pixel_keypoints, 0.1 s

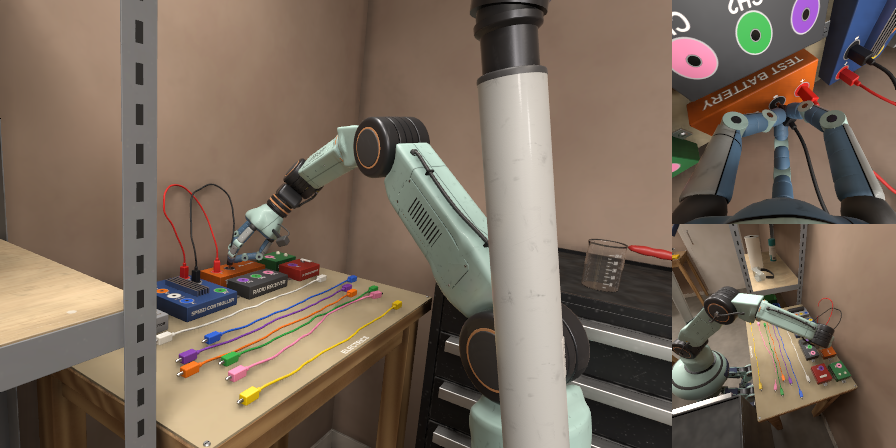R -245 79 1074, -67 74 3, -71 -63 -31, 5, tips 0 -6 143, 12 4 146, -13 3 145. Base. Camera 356, 8 -98 -19

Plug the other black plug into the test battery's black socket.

R431494501401553500395547502t500506496i481493489m520494489 B500500500
